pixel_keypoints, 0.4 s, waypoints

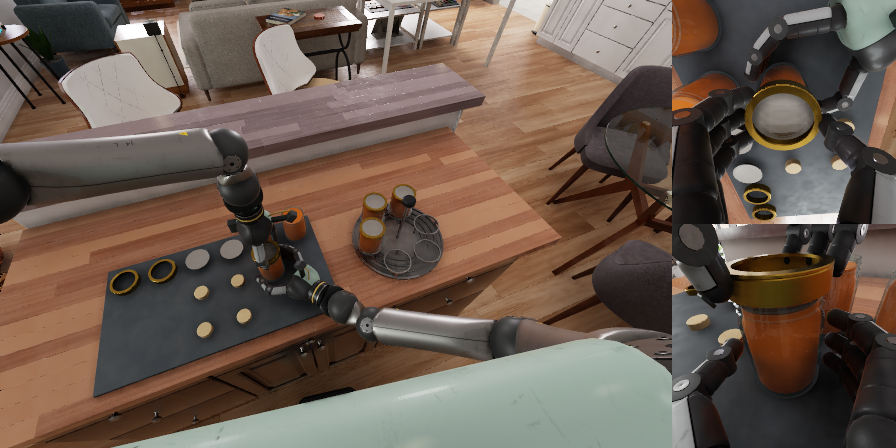R -175 115 765, -83 -36 43, 55 -67 50, 78, tips 0 -49 144, 23 47 147, 0 47 147, -23 46 146. L -181 68 709, 1 60 80, 16 79 -59, 65, tips 0 41 145, 23 -35 146, 0 -42 147, -23 -35 146. Base. Camera 737, 0 -59 -80

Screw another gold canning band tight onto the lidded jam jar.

R470590500423583497448539503t500500500i500500500m500501500r500500500 L417497502429557508428522496t500476495i500512498m500520497r500512498 B500500500
